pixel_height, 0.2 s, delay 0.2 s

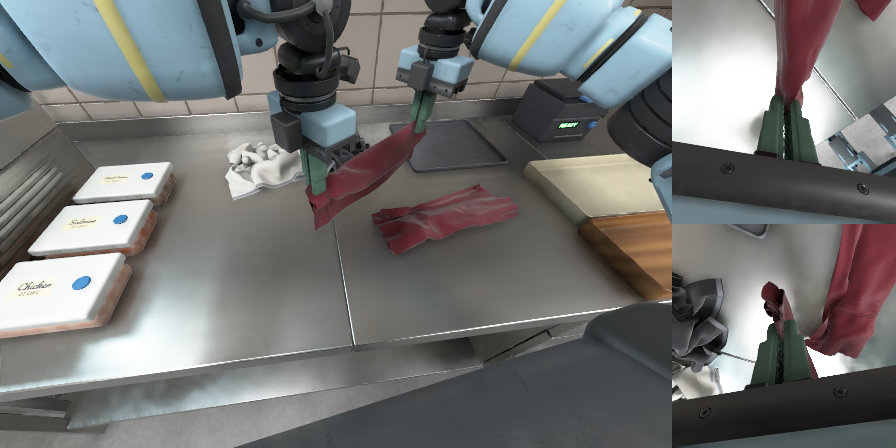R 163 236 471, -1 100 0, 68 1 -73, 3. L -31 238 290, 1 100 0, 67 0 -74, 4. Base. Head -14 49. Camera 401, 0 75 66, 100 0 0

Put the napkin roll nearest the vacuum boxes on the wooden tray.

R417124164500500500497 L315183163500500500496 B502492490
